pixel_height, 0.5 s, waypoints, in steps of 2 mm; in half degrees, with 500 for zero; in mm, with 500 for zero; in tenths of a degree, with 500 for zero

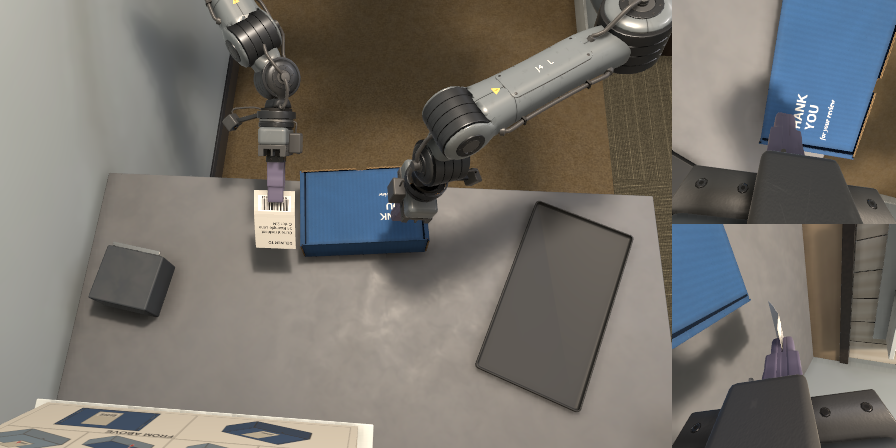R -165 938 401, -5 49 -87, -2 -87 -49, 0. L 61 958 367, -24 97 -4, -3 3 100, 0. Base. Camera 1903, -5 94 34, 100 6 0

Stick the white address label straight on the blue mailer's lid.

R343181482511491499499 L395213472500500500501 B500500500
